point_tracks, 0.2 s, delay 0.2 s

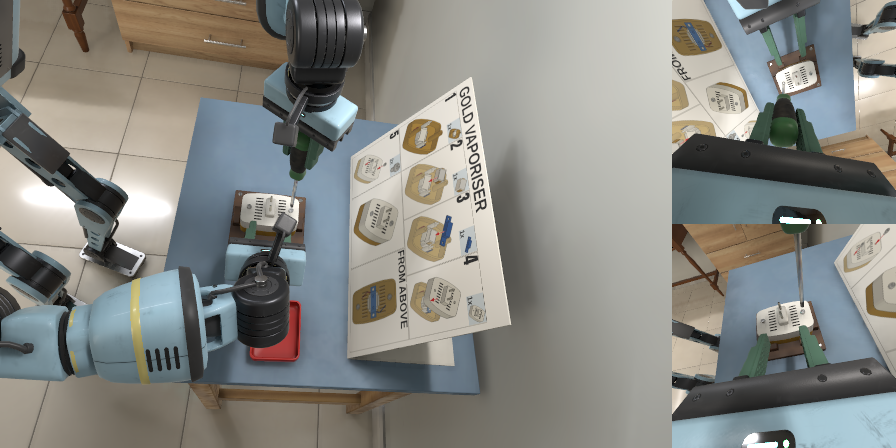R -111 11 736, -9 -45 89, 98 10 15, 42. L -51 -103 645, -18 46 87, -82 -56 12, 29. Camera 758, 18 -46 -87
0: (264.2, 269.5, 0.629)
1: (249.0, 227.9, 0.731)
2: (286.5, 231.7, 0.740)
10: (310.9, 92.3, 0.541)
11: (286.1, 142.8, 0.648)
12: (313.4, 160.8, 0.642)

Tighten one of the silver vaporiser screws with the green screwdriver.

0: (264.3, 269.4, 0.629)
1: (249.1, 227.8, 0.731)
2: (286.6, 231.6, 0.741)
10: (309.4, 102.6, 0.559)
11: (294.1, 154.3, 0.665)
12: (303.3, 163.3, 0.660)
